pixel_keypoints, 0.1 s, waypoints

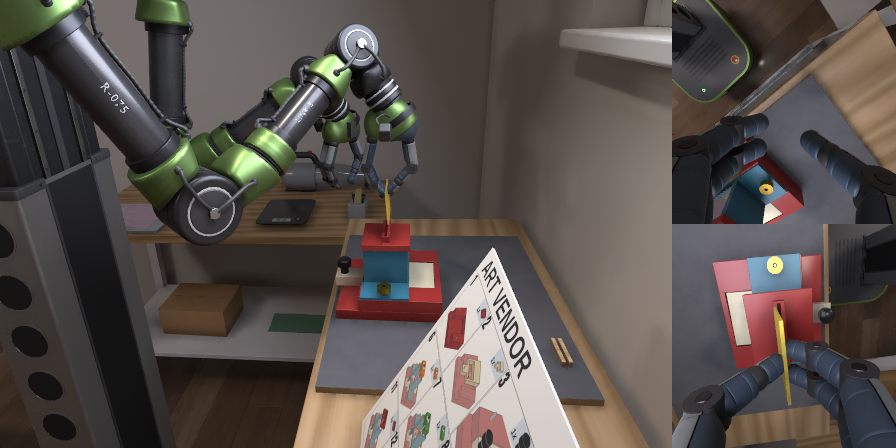R 91 -66 865, -1 92 40, -99 -7 12, 0, tips 0 -7 144, 12 7 146, -12 7 146. L 16 -100 1092, 5 92 38, 79 -27 56, 26, tips 0 22 146, 12 -21 147, -12 -21 147. Base. Camera 506, -5 -92 -39

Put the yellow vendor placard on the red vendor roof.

R553354506554453506543452506t500522487i500480489m500480489 L504352499513429498499435502t500500500i500500500m500501500 B500500500
